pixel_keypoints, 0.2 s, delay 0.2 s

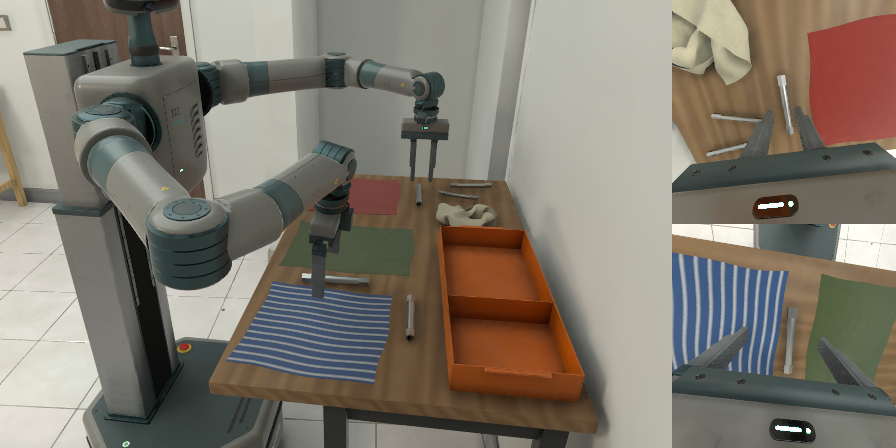R -20 94 1091, -6 78 62, 22 -60 77, 128. L 248 -138 1513, 1 89 45, -99 -6 13, 40. Base. Camera 625, -1 -89 -45

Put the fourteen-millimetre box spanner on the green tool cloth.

R498480521491585502502526512 L587368500 B500500500
